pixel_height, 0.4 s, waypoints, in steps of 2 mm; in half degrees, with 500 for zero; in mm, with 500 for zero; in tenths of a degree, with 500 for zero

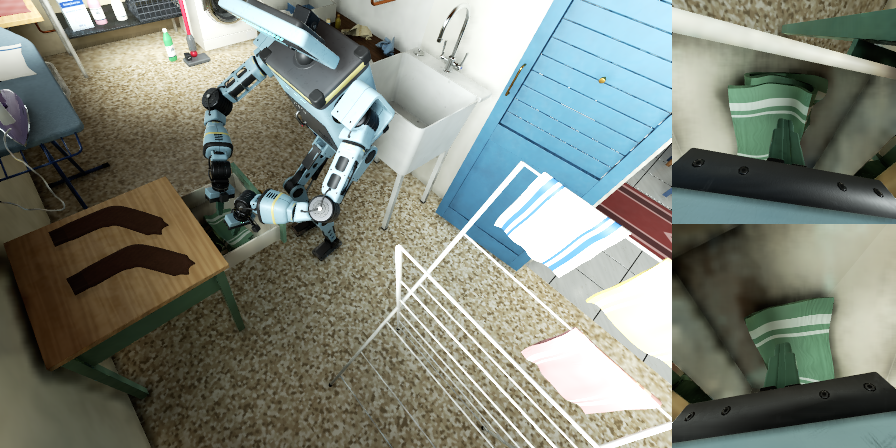R -393 1187 889, -13 94 -32, 74 30 60, 0. L -311 1185 785, -34 94 -5, -74 -30 -60, 0. Base. Camera 1806, 8 81 59, 100 -10 0

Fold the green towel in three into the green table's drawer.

R219213302500500500501 L234233303500500500500 B500500500
